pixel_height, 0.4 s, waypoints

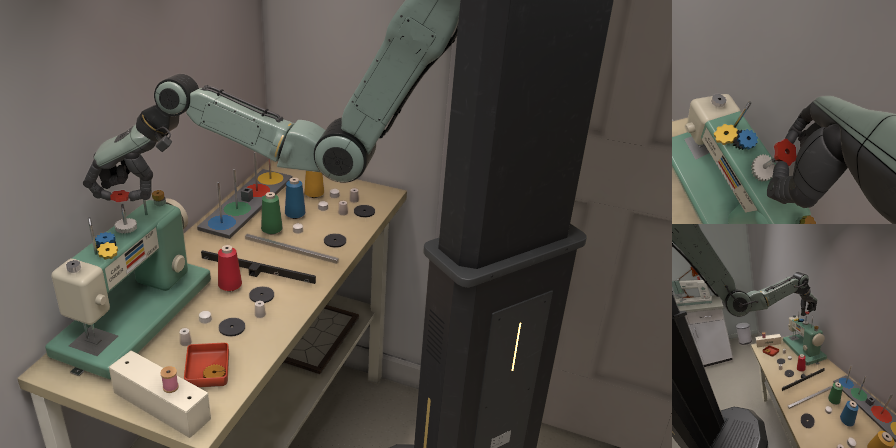R -437 810 1368, -5 100 0, -100 -5 0, 19, tips 22 31 128, 23 83 130, 8 54 76, -14 51 67. Base. Camera 1102, 0 54 84, 100 0 0

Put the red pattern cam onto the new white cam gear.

R121199292500500500497t500501499i501497499m500499501r500500501 B500500500
